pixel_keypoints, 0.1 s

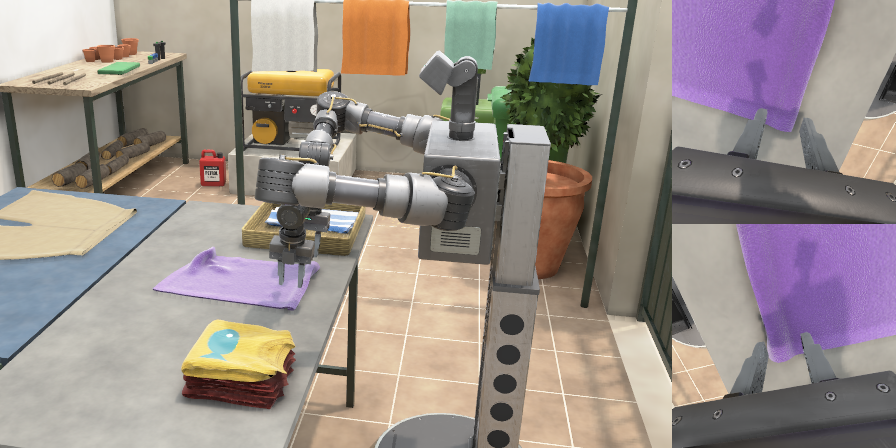R -84 80 2102, -9 95 30, -98 -14 14, 40. L -120 152 1921, -6 88 47, 98 14 -13, 40. Base. Camera 923, 1 -93 -37

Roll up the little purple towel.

R478485500484545500465541500 L461528501470589500448585501 B500500500
